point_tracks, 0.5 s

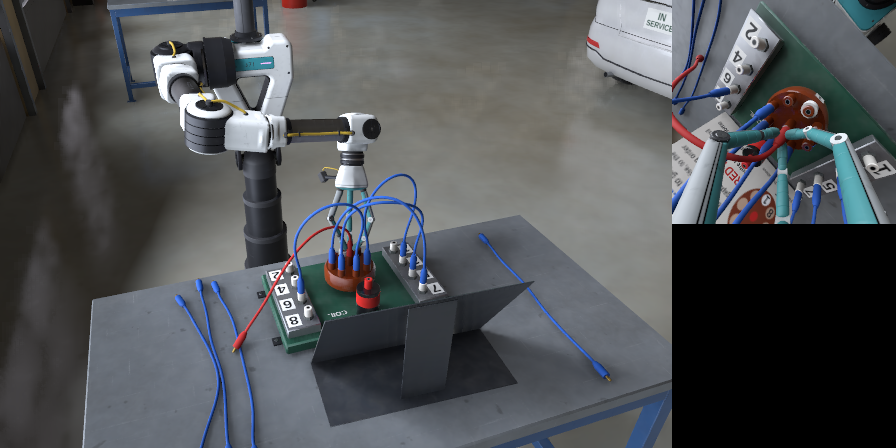R 36 55 1386, -2 99 16, 84 -7 54, 11, tips 0 -14 198, 7 5 197, -12 4 198. Base. Camera 935, -1 -84 -54
0: (350.3, 197.4, 1.367)
1: (344.2, 245.2, 1.378)
2: (354.1, 244.1, 1.395)
3: (0.000, -0.014, 0.198)
4: (0.007, 0.005, 0.197)
5: (-0.012, 0.004, 0.198)
base: (0.000, 0.000, 0.000)

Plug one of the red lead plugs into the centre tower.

0: (350.6, 197.0, 1.367)
1: (344.0, 244.9, 1.377)
2: (355.2, 243.6, 1.396)
3: (0.000, -0.016, 0.198)
4: (0.009, 0.006, 0.197)
5: (-0.014, 0.006, 0.198)
